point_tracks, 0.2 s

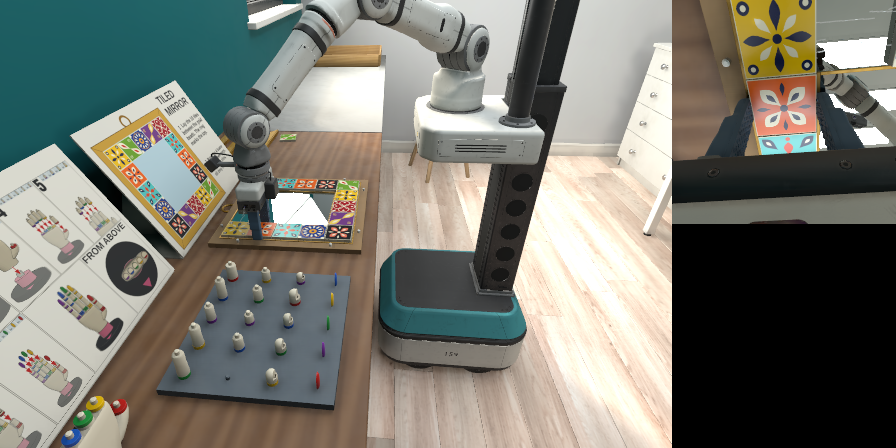R -165 5 898, 3 84 54, 11 -53 84, 55. Base. Camera 502, -3 -85 -53
0: (252.8, 176.0, 0.833)
1: (255.4, 234.9, 0.866)
2: (264.5, 216.5, 0.929)
base: (0.000, 0.000, 0.000)

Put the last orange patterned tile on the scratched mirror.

0: (253.2, 176.1, 0.834)
1: (255.1, 236.4, 0.862)
2: (265.5, 215.2, 0.934)
